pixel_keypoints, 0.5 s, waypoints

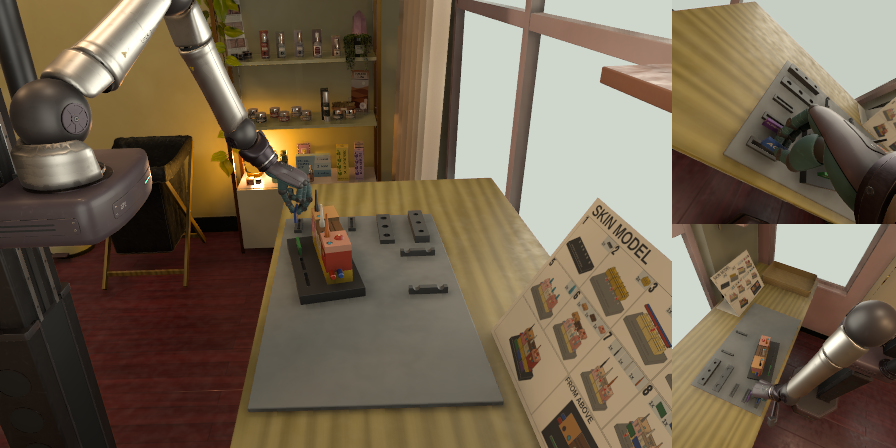R -101 -41 1352, 5 90 44, 100 -5 -2, 1, tips 15 37 124, 24 54 125, 7 53 125, -9 40 60, -21 39 54. Base. Camera 615, -4 -90 -43

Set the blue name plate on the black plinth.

R434420410446491414452488414t501512497i499496499m500495497r499502497l500501498 B500500500
